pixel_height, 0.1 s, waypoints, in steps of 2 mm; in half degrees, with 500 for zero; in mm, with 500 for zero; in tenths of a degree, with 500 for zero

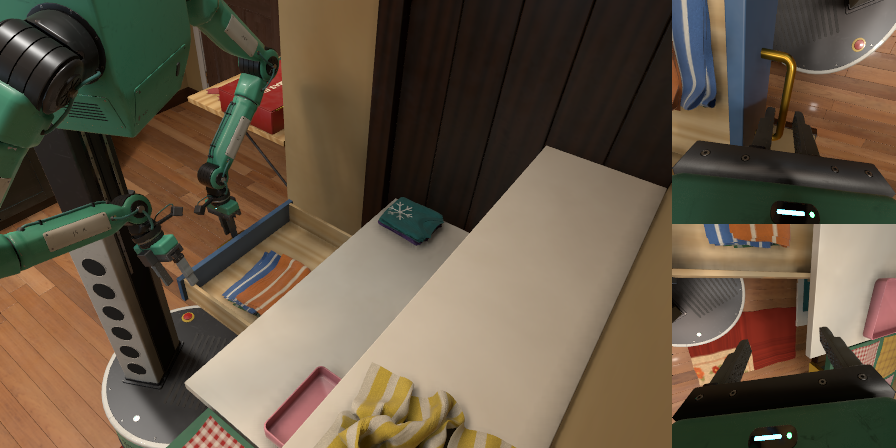R -358 904 821, 42 89 -21, 79 -47 -40, 90. L -314 1079 1192, 16 98 -11, -77 19 61, 24. Base. Camera 1812, 2 66 75, 100 -3 0

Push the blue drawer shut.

R179279454 L230233362 B500499500
